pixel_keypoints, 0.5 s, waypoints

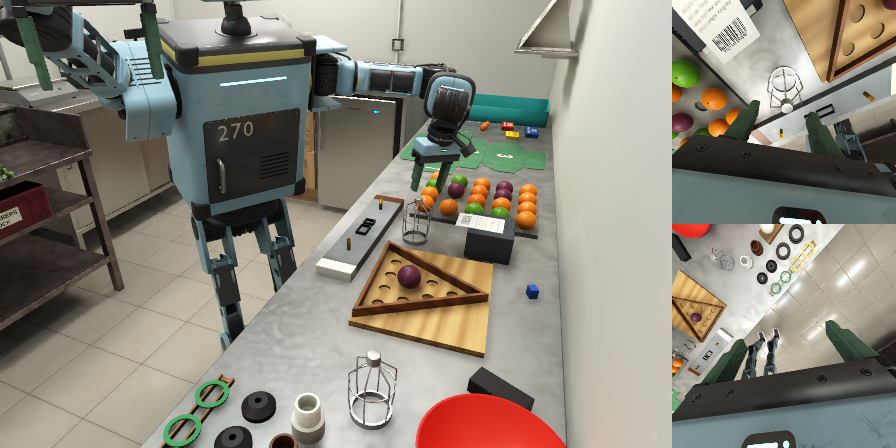R -274 -177 523, 5 91 41, -83 26 -49, 110. L 232 -100 1122, -13 82 55, -91 11 -39, 66. Base. Camera 608, 0 -88 -47

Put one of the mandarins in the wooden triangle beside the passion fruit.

R240118500325266500206282500 L605394659581451650604449648 B500500500
